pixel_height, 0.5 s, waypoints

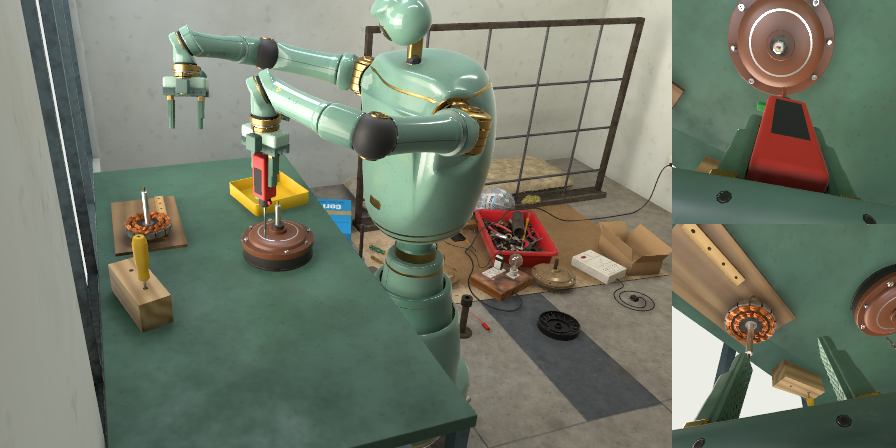R -376 565 1588, 0 94 -35, 100 -2 -3, 63. L -144 601 1342, -2 100 -1, 75 1 -66, 42. Base. Camera 842, 2 47 88, 100 -4 0

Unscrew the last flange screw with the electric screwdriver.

R185123277500500500500 L287180241500500498490
